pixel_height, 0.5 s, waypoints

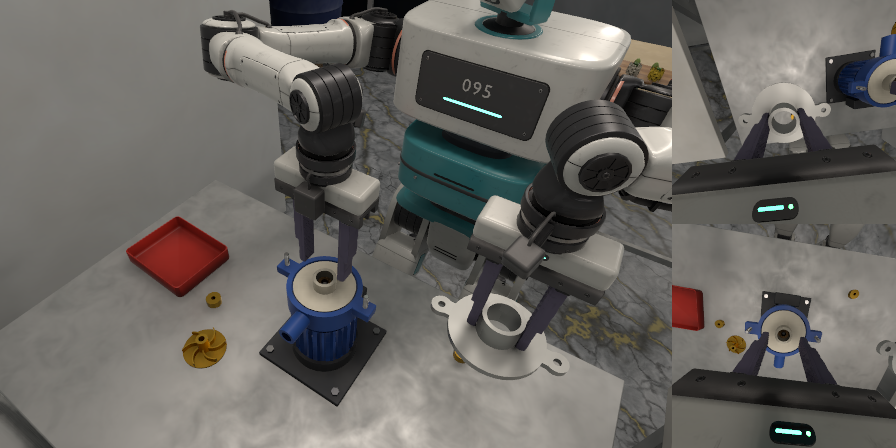R -6 474 414, 0 100 0, 83 0 -56, 56. L 212 449 291, 0 100 0, -83 0 55, 51. Base. Camera 708, 1 69 72, 100 -2 0

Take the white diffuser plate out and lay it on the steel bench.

R324278192500500500500 L499323260500500500490 B499500500
